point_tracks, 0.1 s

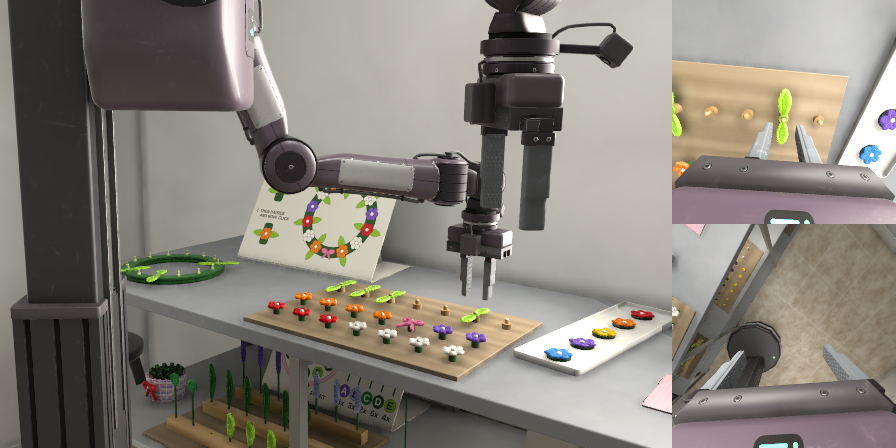R 165 -18 668, -1 98 19, 8 19 -98, 110. L 265 125 1329, -1 98 19, 79 12 -60, 32. Base. Camera 434, 1 -98 -18
0: (516.7, 74.8, 0.646)
1: (489.0, 194.3, 0.732)
2: (533.2, 216.4, 0.605)
10: (478.7, 226.9, 1.306)
11: (488.3, 292.0, 1.313)
12: (463.1, 287.0, 1.345)
base: (0.000, 0.000, 0.000)

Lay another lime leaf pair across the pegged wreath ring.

0: (516.5, 74.9, 0.646)
1: (489.0, 194.4, 0.732)
2: (533.2, 216.5, 0.605)
10: (478.6, 228.3, 1.307)
11: (488.2, 293.4, 1.314)
12: (463.1, 288.3, 1.345)
